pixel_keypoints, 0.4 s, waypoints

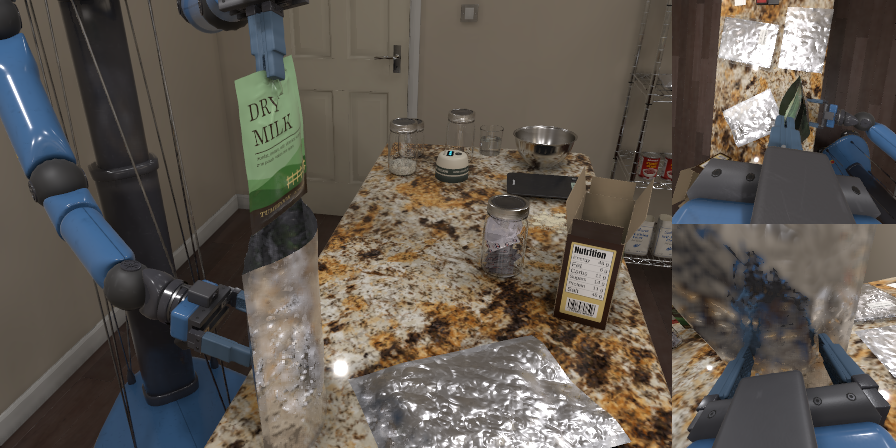R -113 162 835, 94 30 -19, -31 44 -84, 94. L -77 -181 661, 9 100 3, -92 7 39, 2. Camera 1601, -3 -89 -45

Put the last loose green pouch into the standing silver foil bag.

R352622500 L450314589439453595451455599
